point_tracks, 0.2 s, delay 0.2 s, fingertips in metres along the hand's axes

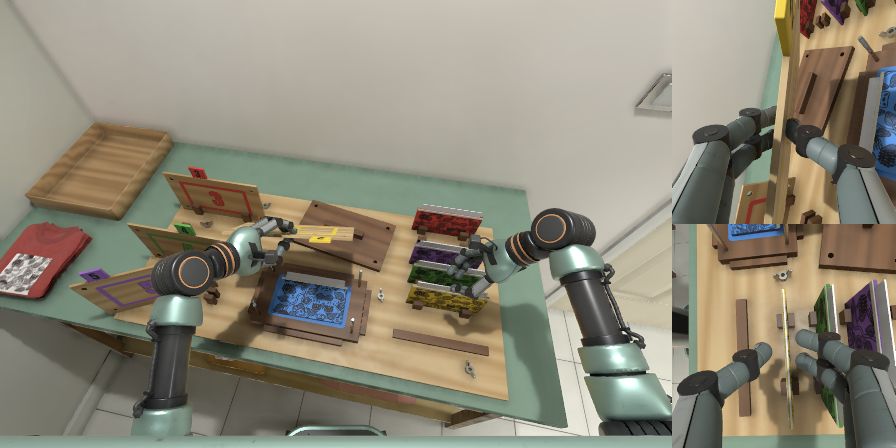R 263 122 721, -47 47 75, 21 -77 61, 20, tips 0 -19 146, 12 18 147, -12 18 146. L -102 24 692, 57 -23 79, 3 97 25, 0, tips 0 7 144, 12 -9 146, -12 -9 146. Base. Head 0 54. Camera 1641, 0 -58 -81
0: (502.7, 257.4, 0.631)
1: (455.9, 287.0, 0.709)
2: (455.7, 271.0, 0.733)
3 thumb: (0.000, -0.019, 0.146)
4 index: (0.012, 0.018, 0.147)
5 middle: (-0.012, 0.018, 0.146)
10: (240.9, 251.7, 0.597)
11: (286.7, 239.2, 0.694)
12: (286.0, 230.0, 0.689)
13 thumb: (0.000, 0.007, 0.144)
14 index: (0.012, -0.009, 0.146)
15 middle: (-0.012, -0.009, 0.146)
base: (0.000, 0.000, 0.000)
head: (0.000, 0.949)

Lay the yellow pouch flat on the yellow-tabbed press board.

0: (505.3, 257.5, 0.633)
1: (458.7, 287.2, 0.711)
2: (458.2, 271.2, 0.735)
10: (246.4, 293.9, 0.620)
11: (291.3, 264.6, 0.705)
12: (290.2, 257.1, 0.695)
13 thumb: (0.000, -0.020, 0.127)
14 index: (0.012, 0.015, 0.133)
15 middle: (-0.012, 0.015, 0.133)
